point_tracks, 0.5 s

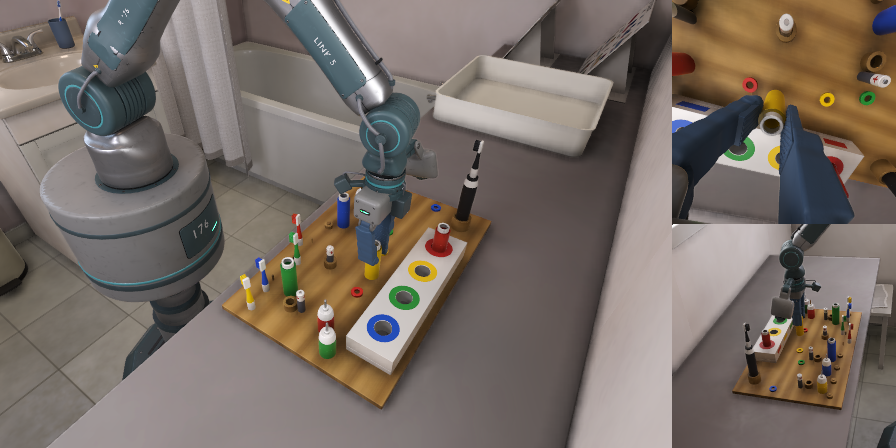R 78 44 755, -1 76 65, 56 -54 63, 25. Camera 616, 0 -76 -65
0: (382.2, 194.7, 0.676)
1: (370.9, 253.6, 0.740)
2: (382.7, 239.8, 0.769)

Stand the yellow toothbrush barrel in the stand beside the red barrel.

0: (433.2, 175.6, 0.634)
1: (420.1, 235.1, 0.708)
2: (425.0, 228.5, 0.720)
